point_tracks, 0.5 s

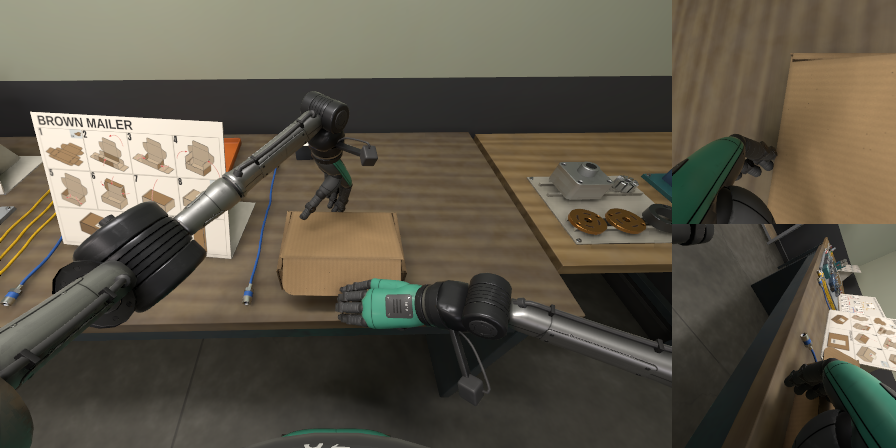R 70 169 532, -8 29 95, -100 -4 -7, 96, tips 15 -12 123, 21 106 124, 4 106 126, -11 107 121, -27 105 102. L -28 -24 624, -41 82 39, -58 9 -81, 96, tips 15 12 123, 18 -112 122, 4 -106 125, -13 -106 121, -28 -104 102. Base. Head 0 46. Camera 550, 0 -67 -74
0: (389.4, 314.3, 0.418)
1: (402.8, 313.8, 0.537)
2: (341.5, 312.7, 0.528)
3: (0.015, -0.012, 0.123)
4: (0.021, 0.106, 0.124)
5: (0.004, 0.106, 0.126)
6: (-0.011, 0.107, 0.121)
7: (-0.027, 0.105, 0.102)
10: (345.6, 162.2, 0.577)
11: (304.5, 213.5, 0.577)
12: (337.3, 210.4, 0.671)
13: (0.015, 0.012, 0.123)
14: (0.018, -0.112, 0.122)
15: (0.004, -0.106, 0.125)
16: (-0.013, -0.106, 0.121)
17: (-0.028, -0.104, 0.102)
base: (0.000, 0.000, 0.000)
head: (0.001, 0.798)

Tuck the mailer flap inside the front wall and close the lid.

0: (401.6, 279.6, 0.431)
1: (397.1, 295.3, 0.551)
2: (340.4, 285.6, 0.524)
3: (0.016, -0.012, 0.123)
5: (0.004, 0.106, 0.125)
6: (-0.015, 0.108, 0.121)
7: (-0.031, 0.105, 0.102)
10: (345.8, 163.8, 0.578)
11: (304.1, 214.6, 0.576)
12: (337.4, 212.3, 0.670)
13: (0.015, 0.012, 0.124)
14: (0.025, -0.098, 0.126)
15: (0.004, -0.106, 0.126)
16: (-0.013, -0.107, 0.121)
